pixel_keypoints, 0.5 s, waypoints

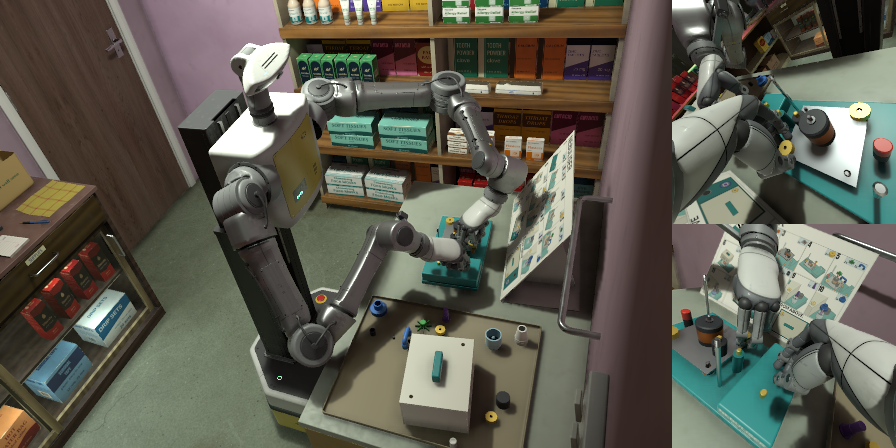R 318 109 1498, 32 52 80, 95 -12 -30, 5, tips 17 40 134, 26 61 136, 7 62 135, -11 43 71. L 390 50 1564, 17 74 65, 87 -43 25, 22, tips 16 -32 133, 26 -70 135, 7 -72 135, -11 -43 65. Base. Camera 1168, -18 -74 -65

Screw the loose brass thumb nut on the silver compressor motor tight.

R609533508608565509621564507t499497501i500500500m500514508r500500499 L634477501635515509635534492t500501501i500497501m500500501r500500506 B500500500
